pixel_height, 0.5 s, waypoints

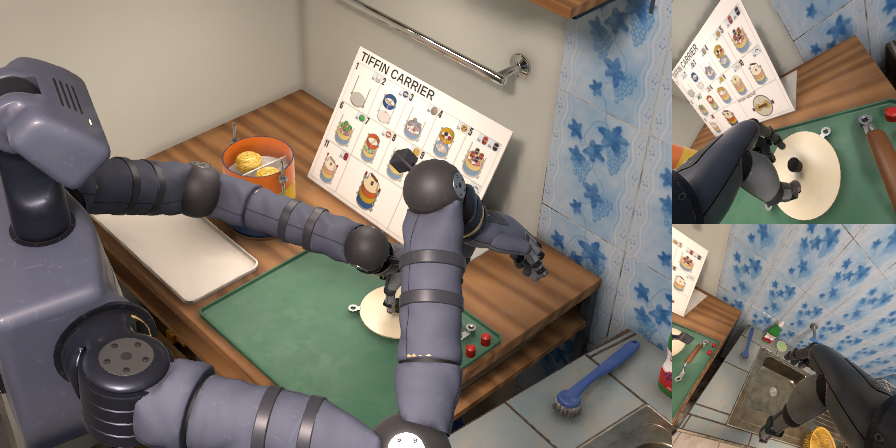R 193 940 1049, 0 100 0, 88 0 47, 96, tips 15 -12 123, 21 106 124, 4 106 125, -13 107 122, -28 104 102. L 97 1277 1382, 2 100 4, -41 4 -91, 34, tips 15 -13 124, 15 -80 125, 6 -43 74, -10 -40 66, -21 -39 59. Base. Camera 1332, -1 63 78, 100 1 0

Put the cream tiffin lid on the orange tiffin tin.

R486276392 L397302033500500500488t500492500i501509500m500500501r500500501l500500501
